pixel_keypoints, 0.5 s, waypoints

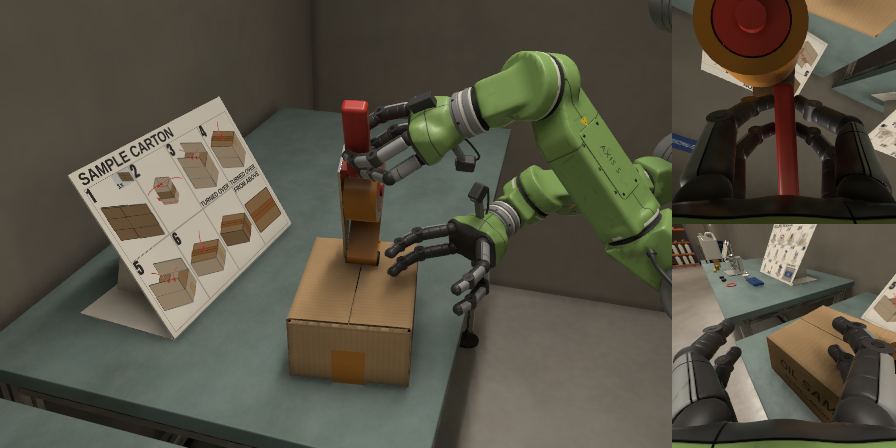R 129 77 921, -75 49 -45, -64 -36 68, 108, tips 18 -62 146, 18 62 147, -18 63 147, -18 -63 147. L 33 -96 893, -82 27 50, -15 75 -65, 15, tips 19 15 144, 18 -16 144, -18 -14 145, -18 17 146. Base. Camera 651, -1 -88 -47

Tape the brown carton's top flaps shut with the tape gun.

R643542514625636515560578514t500500500i500500500m500500500r500500500 L598379463518431472519415461t500474485i500538477m500536478r500460474
